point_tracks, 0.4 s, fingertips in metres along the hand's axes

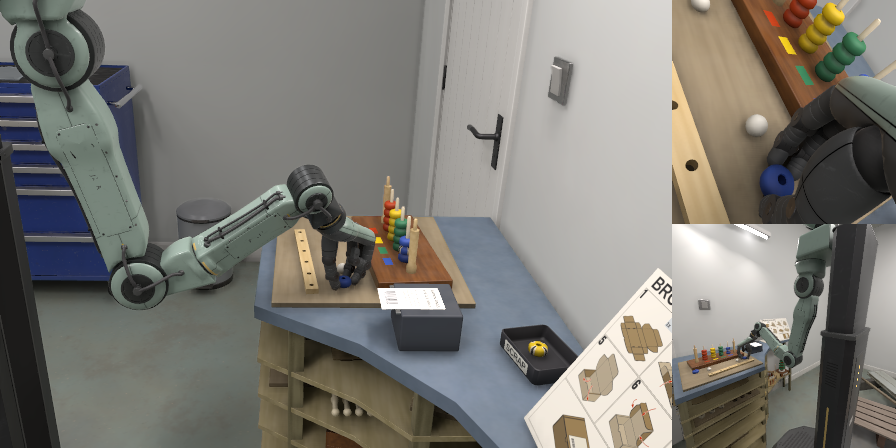R 16 112 1320, -3 92 39, 68 -26 68, 25, tips 19 33 148, 31 78 150, 8 77 150, -13 52 67. Base. Camera 1474, 4 -92 -39
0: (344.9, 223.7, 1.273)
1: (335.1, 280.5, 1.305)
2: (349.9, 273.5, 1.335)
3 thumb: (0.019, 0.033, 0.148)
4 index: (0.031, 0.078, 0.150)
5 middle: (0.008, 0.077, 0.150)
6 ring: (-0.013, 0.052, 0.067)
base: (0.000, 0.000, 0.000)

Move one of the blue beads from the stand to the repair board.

0: (345.0, 223.6, 1.273)
1: (334.6, 280.6, 1.304)
2: (350.3, 273.1, 1.336)
3 thumb: (0.019, 0.032, 0.148)
4 index: (0.031, 0.079, 0.150)
5 middle: (0.008, 0.079, 0.150)
